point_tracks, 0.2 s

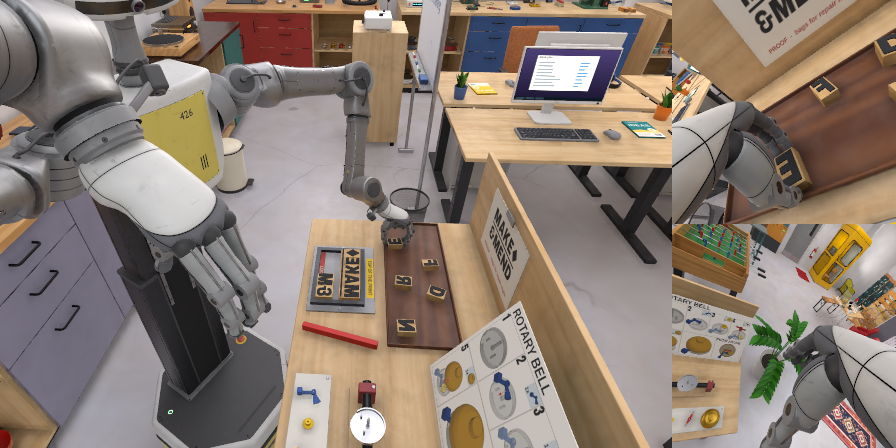R -127 57 397, 0 78 63, 84 34 -42, 104, tips 9 -10 133, 25 112 135, 7 113 135, -11 113 131. L 204 56 1350, 0 78 62, -100 5 -6, 48, tips 13 -15 134, 26 -79 136, 6 -79 136, -11 -44 71. Base. Camera 1776, 0 -78 -62
0: (178.8, 177.4, 0.322)
1: (166.7, 256.3, 0.423)
2: (254.5, 305.9, 0.371)
3: (0.009, -0.010, 0.133)
4: (0.025, 0.112, 0.135)
5: (0.007, 0.113, 0.135)
6: (-0.011, 0.113, 0.131)
10: (398.3, 211.2, 1.276)
11: (385.1, 240.0, 1.348)
12: (404.8, 239.0, 1.352)
13: (0.013, -0.015, 0.134)
14: (0.026, -0.079, 0.136)
15: (0.006, -0.079, 0.136)
16: (-0.011, -0.044, 0.071)
base: (0.000, 0.000, 0.000)

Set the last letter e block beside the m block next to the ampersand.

0: (178.4, 177.1, 0.322)
1: (166.5, 256.2, 0.423)
2: (254.3, 305.7, 0.371)
10: (398.2, 211.1, 1.275)
11: (387.5, 239.8, 1.348)
12: (402.3, 238.9, 1.351)
13: (0.014, -0.032, 0.132)
14: (0.025, -0.074, 0.135)
15: (0.006, -0.074, 0.134)
16: (-0.011, -0.044, 0.069)
